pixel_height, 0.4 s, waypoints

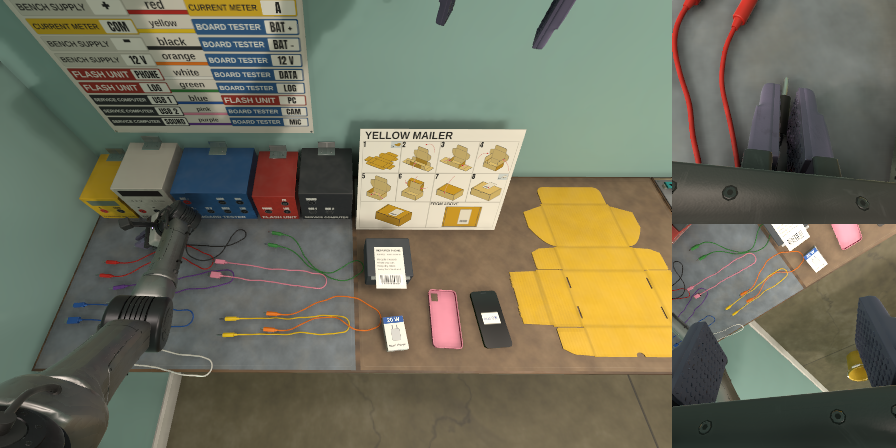R 172 180 355, 0 100 0, 90 0 -43, 94. L -559 800 379, -83 53 -17, -20 0 98, 10. Base. Camera 823, 0 88 48, 100 0 0

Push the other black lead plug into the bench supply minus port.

R494015643 L142240031500501499490 B500500500
